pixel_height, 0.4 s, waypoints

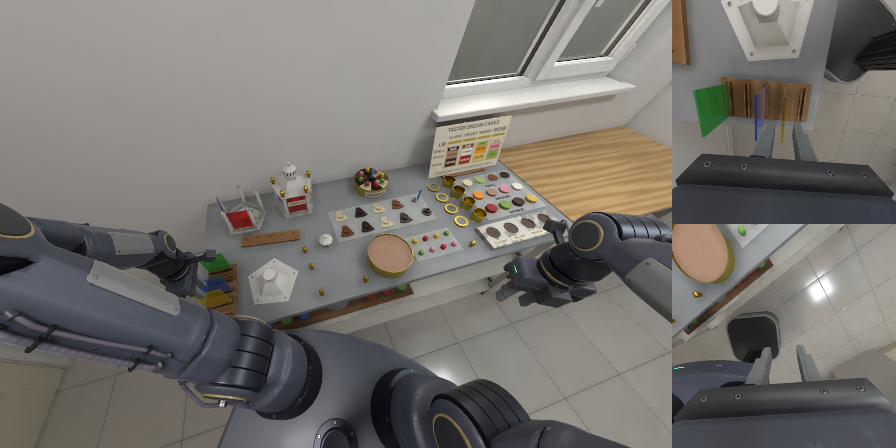R 379 474 171, 0 100 0, 97 0 -24, 35. L -395 632 252, 0 100 0, 27 0 -96, 24. Base. Head 14 52. Camera 788, 0 79 62, 100 0 0

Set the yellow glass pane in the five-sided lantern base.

R512297314 L207294111501500500476 B500500500
